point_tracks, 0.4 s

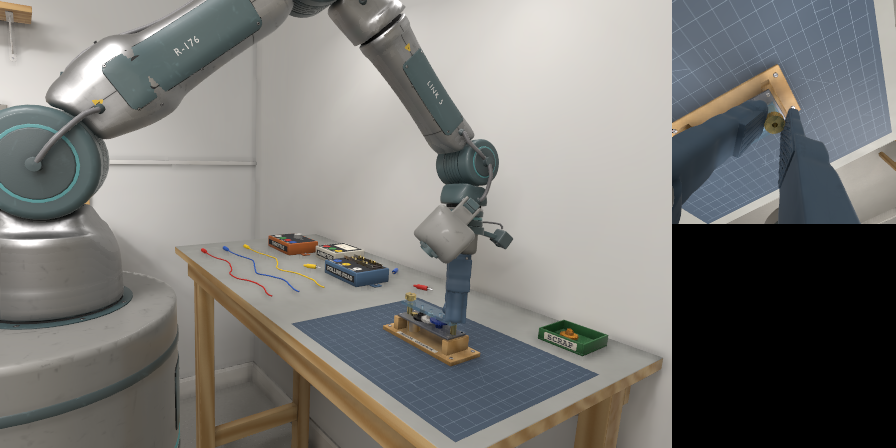R 195 149 757, -8 100 0, -17 -1 -99, 18. Base. Camera 344, 4 -98 -17
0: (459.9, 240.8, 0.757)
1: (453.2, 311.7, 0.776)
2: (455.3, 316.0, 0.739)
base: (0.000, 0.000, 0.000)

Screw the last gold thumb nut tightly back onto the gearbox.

0: (466.8, 242.3, 0.749)
1: (454.7, 313.2, 0.766)
2: (445.1, 312.6, 0.757)
